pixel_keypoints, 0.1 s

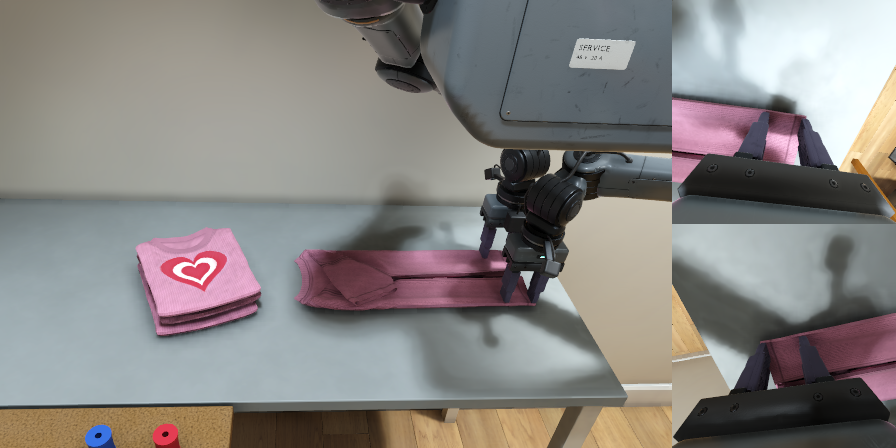R 342 129 1026, -8 81 58, -99 -3 -10, 42. L 330 54 1133, -8 81 57, 99 3 10, 42. Base. Camera 1476, 6 -82 -57

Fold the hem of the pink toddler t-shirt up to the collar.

R700528502 L674466501 B500500500
